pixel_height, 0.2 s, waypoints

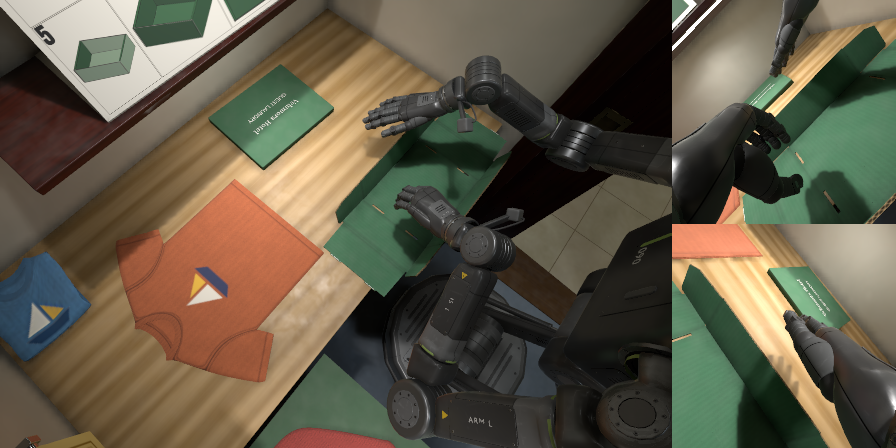R 217 757 517, -2 100 -9, -97 0 22, 29, tips 55 104 74, 27 144 97, 5 153 102, -18 145 98, -40 123 85. L 227 748 321, -14 96 23, 51 27 -82, 42, tips 15 -18 125, 21 -75 126, 4 -76 125, -13 -76 122, -27 -77 110. Base. Camera 857, 6 93 36, 100 -6 0

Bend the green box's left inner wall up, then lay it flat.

R410145100504477499499t500500500i500500500m500500500r500499500l500500500 L414228124507501505501t500500500i501499500m500500500r500500500l500501500 B500501500
